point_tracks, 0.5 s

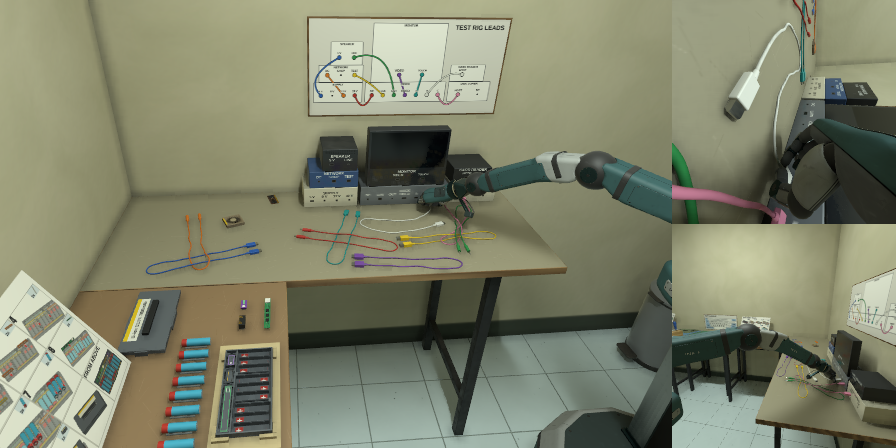R 335 -70 1697, 3 25 97, -99 -9 5, 0, tips 18 36 107, 19 57 107, 6 44 74. Base. Camera 1633, 2 -86 -51
0: (435.0, 193.1, 1.580)
1: (431.8, 203.7, 1.696)
2: (426.2, 203.2, 1.697)
3: (0.018, 0.036, 0.107)
4: (0.019, 0.057, 0.107)
5: (0.006, 0.044, 0.074)
base: (0.000, 0.000, 0.000)

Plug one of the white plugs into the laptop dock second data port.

0: (435.6, 190.5, 1.587)
1: (432.6, 201.3, 1.702)
2: (427.0, 200.7, 1.703)
3: (0.018, 0.037, 0.107)
4: (0.019, 0.058, 0.108)
base: (0.000, 0.000, 0.001)
